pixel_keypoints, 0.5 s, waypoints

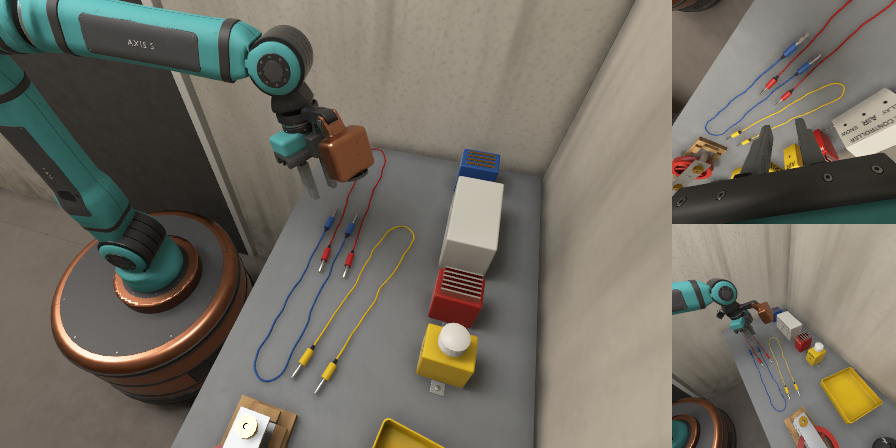R -25 -68 706, 25 77 59, 77 -53 36, 30. Camera 702, -5 -61 -79

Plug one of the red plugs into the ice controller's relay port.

R488405645477495604502494575
